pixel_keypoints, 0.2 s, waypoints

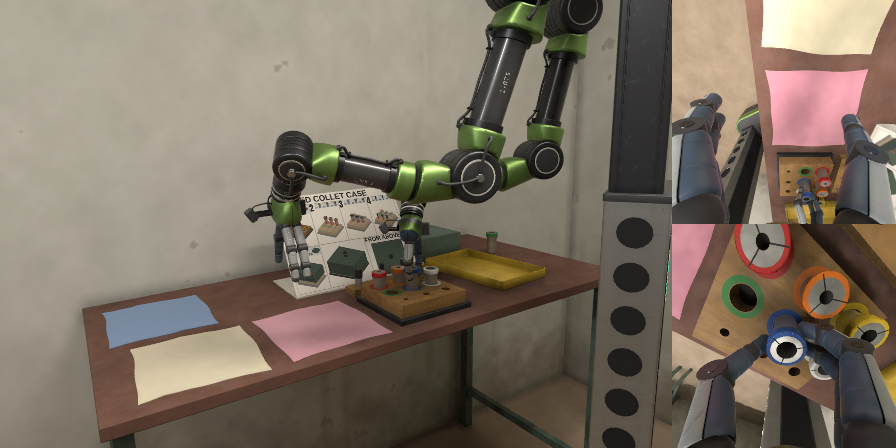R 196 126 1274, 5 98 19, 32 -20 93, 27, tips 0 -22 145, 12 22 146, -12 22 146. L -97 84 1017, 4 98 20, -40 -16 90, 126, tips 0 75 145, 12 -74 147, -12 -74 147. Base. Camera 474, -4 -98 -20

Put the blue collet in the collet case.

R573507501573577507576572496t500506498i500494498m500495499 L449474500 B500500500
